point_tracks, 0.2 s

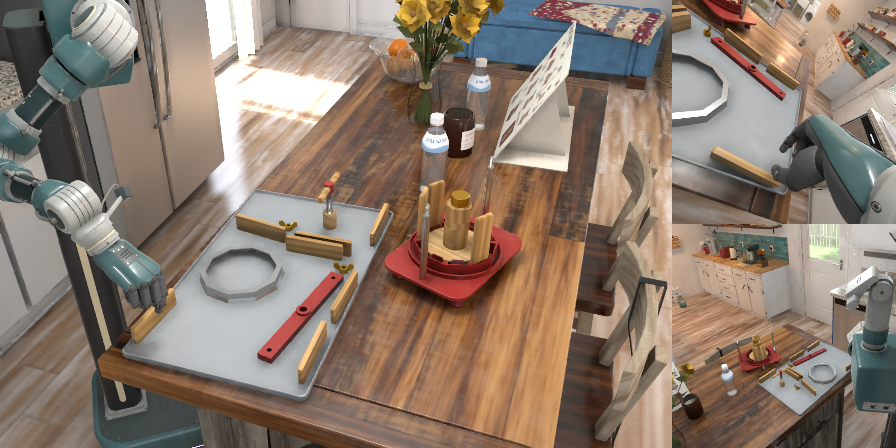R -340 146 1260, 3 82 57, 90 22 -37, 11, tips 15 28 124, 15 65 126, 6 43 74, -10 40 66, -21 39 59. Base. Camera 904, -2 -83 -56
0: (135.4, 250.6, 1.191)
1: (141.7, 300.9, 1.266)
2: (155.4, 305.4, 1.254)
3: (0.015, 0.028, 0.124)
4: (0.015, 0.065, 0.126)
5: (0.006, 0.043, 0.074)
6: (-0.010, 0.040, 0.066)
7: (-0.021, 0.039, 0.059)
base: (0.000, 0.000, 0.000)

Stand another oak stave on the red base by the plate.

0: (121.9, 260.7, 1.199)
1: (128.0, 311.0, 1.271)
2: (141.9, 315.3, 1.260)
5: (0.006, 0.044, 0.074)
7: (-0.021, 0.040, 0.058)
